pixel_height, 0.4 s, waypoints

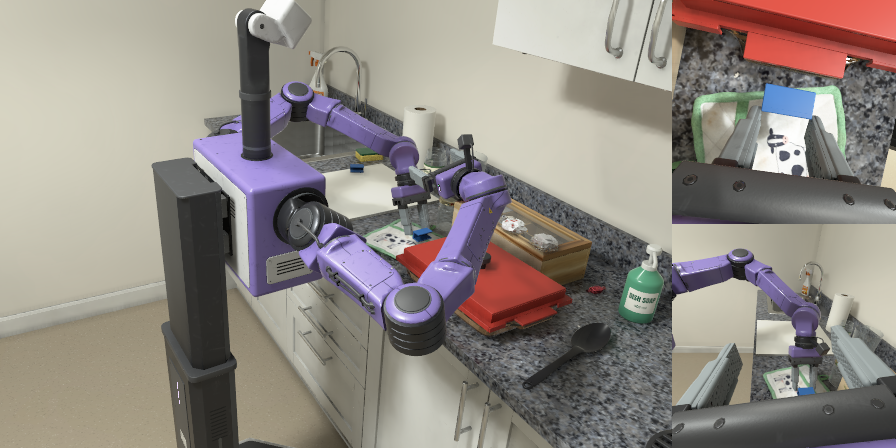R 232 481 1271, -34 7 94, 89 -29 35, 94. L 244 757 1503, 21 91 -36, -86 0 -50, 47. Base. Camera 823, 1 45 89, 100 -3 0

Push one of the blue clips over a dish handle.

R433163342 L419233055500501500490 B500500500
